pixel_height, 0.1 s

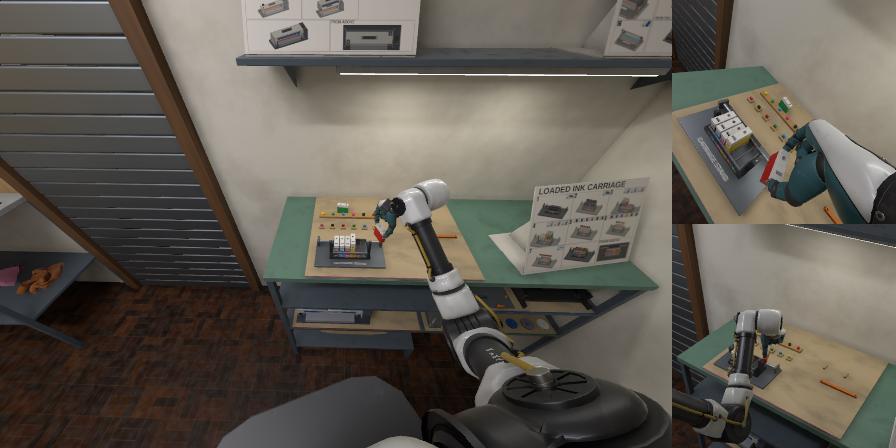R 150 516 520, -12 99 -4, -37 0 93, 27, tips 15 17 124, 14 74 125, 7 43 64, -10 41 57, -21 40 52. Base. Camera 665, 0 69 72, 100 0 0

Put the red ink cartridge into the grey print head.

R367228146499533504485t501521496i503480496m500501499r500501499l500501499 B500500500
